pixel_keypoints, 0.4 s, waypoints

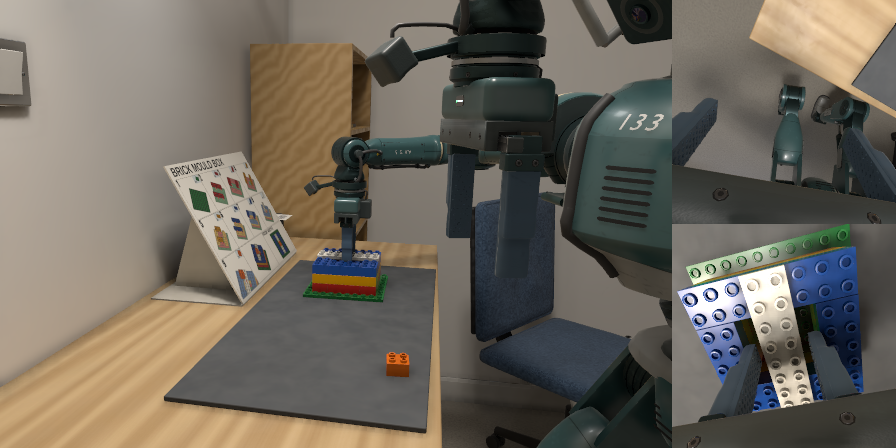R 27 61 1128, -1 98 20, 15 -20 97, 42. L 115 12 428, -2 98 20, -8 -20 98, 110. Base. Camera 368, 2 -98 -20

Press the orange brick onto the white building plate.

R515439470512534467517521474 L655289500 B500500500
